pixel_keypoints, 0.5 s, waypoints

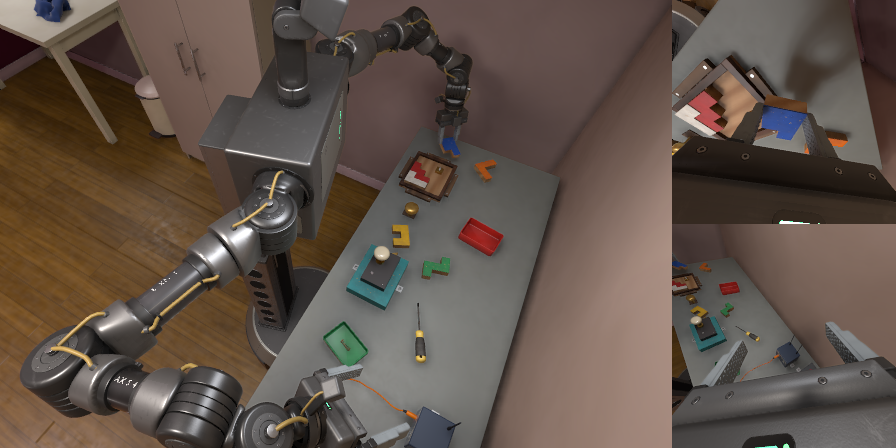R 64 278 617, 79 4 62, 53 47 -71, 110. L 445 -338 1549, 3 75 66, 96 -20 18, 55. Base. Camera 1173, 2 -56 -83

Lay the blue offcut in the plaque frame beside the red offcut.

R478789500 L608336499607382488591377500 B500500500
